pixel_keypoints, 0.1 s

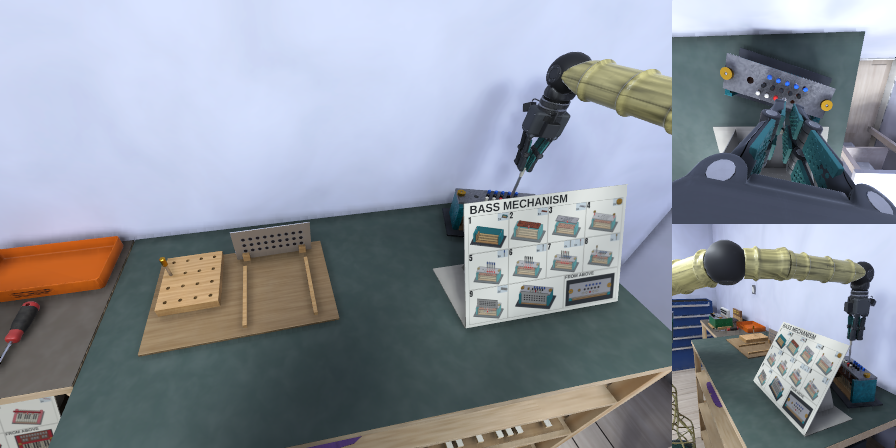R 521 -172 882, -4 74 67, 99 12 -7, 9. Base. Head -5 41. Camera 693, 0 -76 -65

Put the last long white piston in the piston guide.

R712342505688403505696404505 B500500500
